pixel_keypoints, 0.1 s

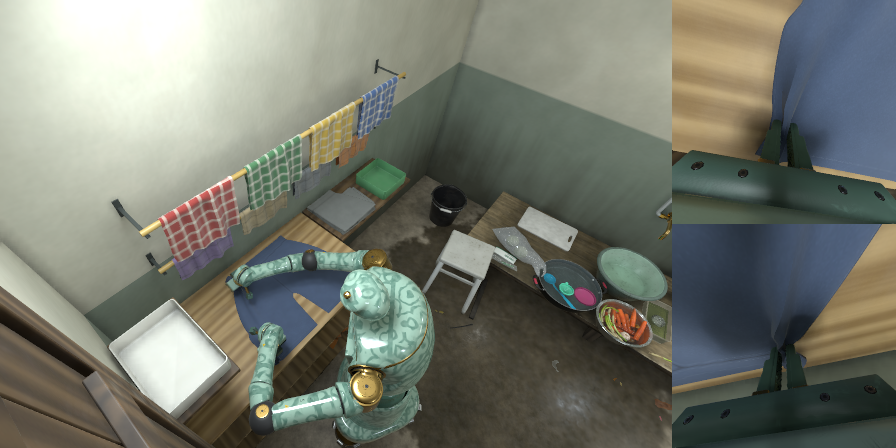R -470 273 1656, -44 28 86, -66 55 -51, 8. L -259 527 1455, -10 60 80, 66 -56 51, 10. Base. Camera 2275, 4 -65 -76

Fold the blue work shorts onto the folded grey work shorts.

R404579501401584499398586504 L435674499438687496435692501 B500500500
